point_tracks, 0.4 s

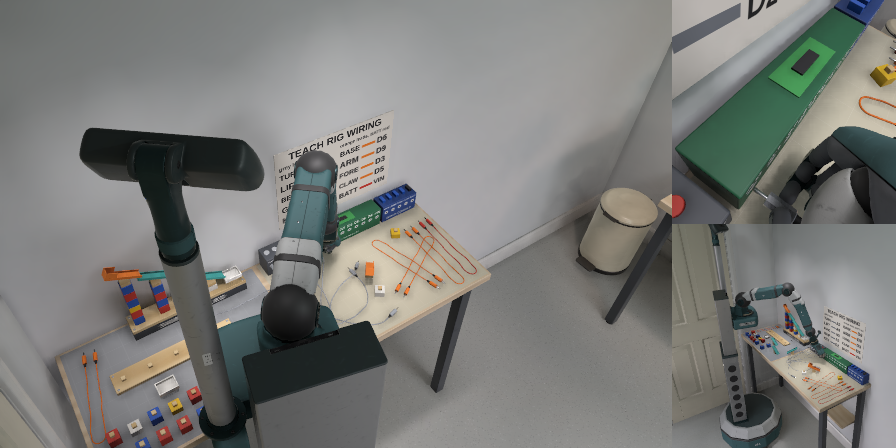R -60 96 1883, -50 62 61, 71 -10 69, 0, tips 18 37 105, 19 57 106, 7 45 62. Base. Camera 1449, 1 -70 -71
0: (335.2, 230.3, 1.810)
1: (314.1, 253.6, 1.876)
2: (318.7, 252.7, 1.890)
3: (0.018, 0.037, 0.105)
4: (0.019, 0.057, 0.106)
5: (0.007, 0.045, 0.062)
base: (0.000, 0.000, 0.000)

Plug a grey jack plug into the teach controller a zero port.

0: (333.7, 228.8, 1.815)
1: (312.6, 252.2, 1.881)
2: (317.2, 251.3, 1.895)
3: (0.020, 0.050, 0.098)
4: (0.021, 0.046, 0.099)
